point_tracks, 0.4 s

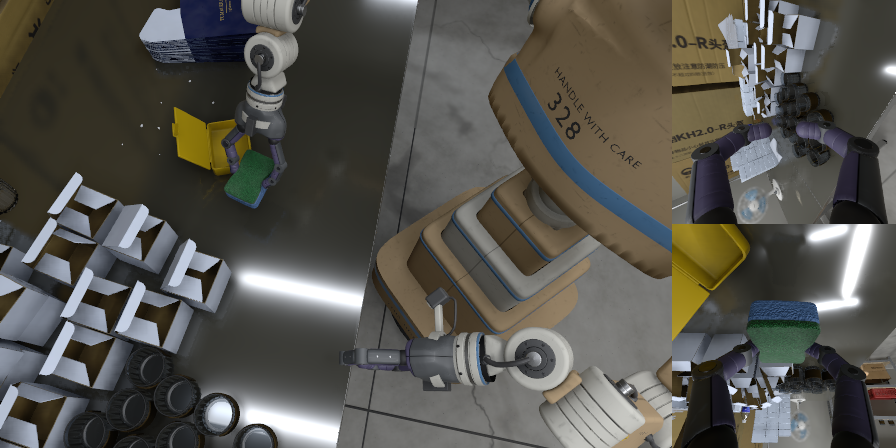R -155 -92 905, -24 74 63, 90 41 -15, 49, tips 0 -35 146, 0 31 147. L 18 181 647, -87 15 46, 49 31 82, 25, tips 0 21 130, 0 -21 131. Camera 932, 2 -37 -93
0: (260.2, 116.3, 0.830)
1: (234.6, 165.9, 0.910)
2: (267.5, 180.8, 0.900)
3: (0.000, -0.035, 0.146)
4: (0.000, 0.031, 0.147)
10: (436.5, 358.3, 0.591)
11: (356.2, 361.4, 0.665)
12: (340.3, 358.7, 0.628)
13: (0.000, 0.021, 0.130)
14: (0.000, -0.021, 0.131)

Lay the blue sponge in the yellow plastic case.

0: (234.9, 85.4, 0.861)
1: (223.5, 144.4, 0.934)
2: (251.5, 148.0, 0.932)
3: (0.000, -0.032, 0.146)
4: (0.000, 0.027, 0.146)
10: (436.5, 358.4, 0.591)
11: (356.1, 361.5, 0.665)
12: (340.3, 358.8, 0.628)
13: (0.000, 0.022, 0.130)
